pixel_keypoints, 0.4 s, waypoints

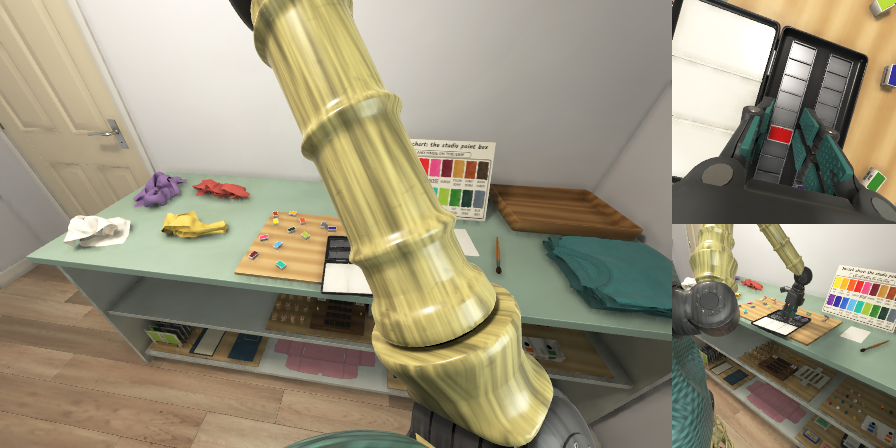R 88 80 783, -33 75 58, 5 -60 80, 35. Base. Head -40 36. Camera 571, 0 -81 -59

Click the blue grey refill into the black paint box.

R543492500527546494526526504 B500500500
